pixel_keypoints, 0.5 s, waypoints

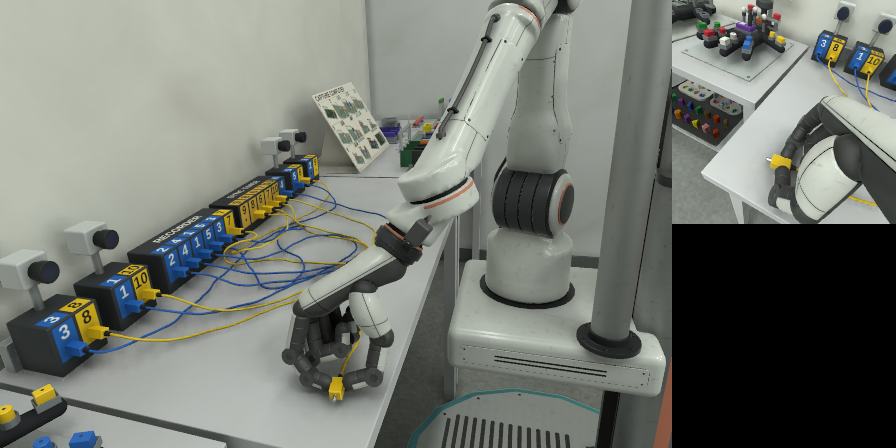R 3 216 623, 3 100 -1, -96 3 26, 1, tips 24 50 154, 26 82 156, 9 62 92, -14 59 82, -31 58 74. Base. Camera 429, -8 -93 -36

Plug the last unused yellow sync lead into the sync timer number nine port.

R469540515469676525459672528t501509496i501491496m500502498r499502498l500500499 B500500500
